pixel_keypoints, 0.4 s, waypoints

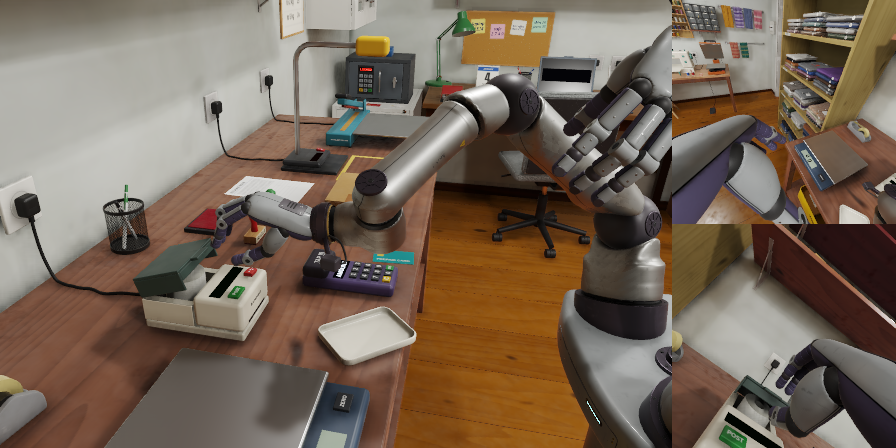R -171 40 859, -71 54 44, -66 -73 -18, 25, tips 17 31 137, 24 73 138, 6 72 138, -14 74 134. L 249 -80 556, -53 59 61, 36 -50 79, 106, tips 17 12 136, 28 -115 137, 6 -116 138, -18 -116 134. Camera 543, 1 -90 -43

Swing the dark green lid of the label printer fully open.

R432478511390549509374522510t500500500i500500500m500500500r500500500
